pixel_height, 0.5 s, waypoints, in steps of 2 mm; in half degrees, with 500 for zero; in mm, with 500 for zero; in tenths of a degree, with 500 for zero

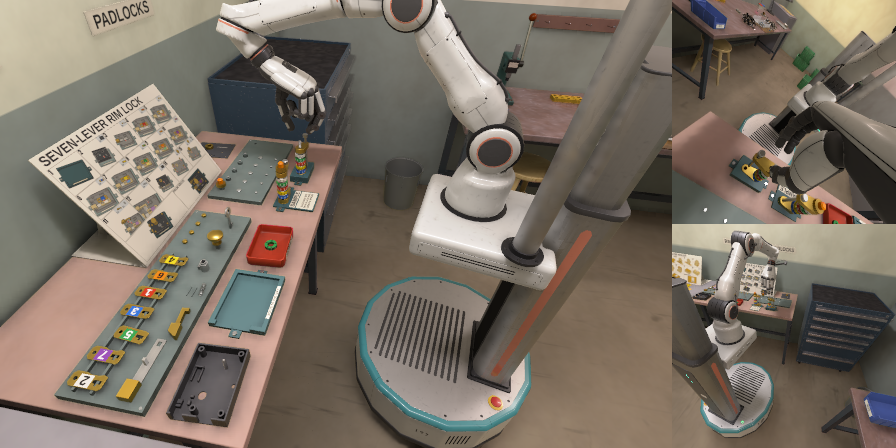R -88 451 963, 3 100 -1, 99 -3 -13, 34, tips 21 39 177, 34 94 178, 9 94 178, -15 57 94, -30 55 85. Base. Camera 1443, 2 65 76, 100 -3 0

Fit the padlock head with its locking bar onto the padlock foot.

R301142466492528502499t500500500i501500500m500500500r500500500l500500500 B500500500
